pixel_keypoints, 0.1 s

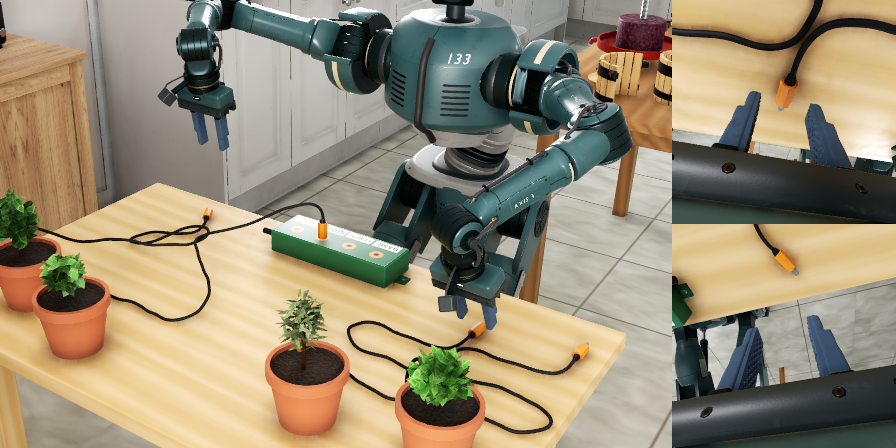R -247 -168 1862, 8 82 57, -83 -27 49, 44. L 231 151 1526, 25 69 68, -78 -27 56, 44. Base. Camera 1613, 1 -90 -44

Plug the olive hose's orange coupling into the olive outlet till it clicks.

R368294500 L626580508621639508654659507 B500500500
